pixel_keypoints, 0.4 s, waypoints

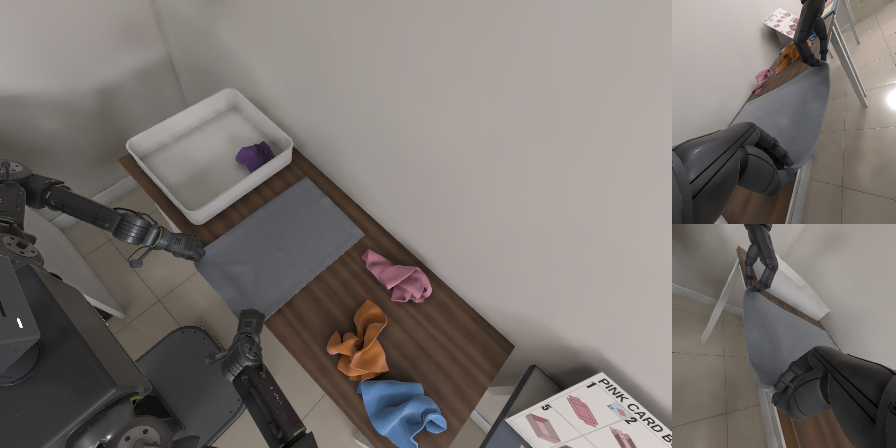R -243 278 955, -13 37 92, 0 -93 37, 0, tips 14 35 103, 18 48 105, 3 48 105, -11 44 103, -24 45 92. L -422 103 1017, -4 45 89, -100 -1 -4, 0, tips 13 -37 102, 17 -47 105, 4 -48 104, -11 -44 102, -23 -46 92. Base. Camera 1828, 13 -45 -89

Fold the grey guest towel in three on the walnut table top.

R412624470417639473418632471t501511496i499492497m501497498r500500500l500500500 L347509471357536474364536474t501494497i500506498m500501500r500500500l500499500 B500500500
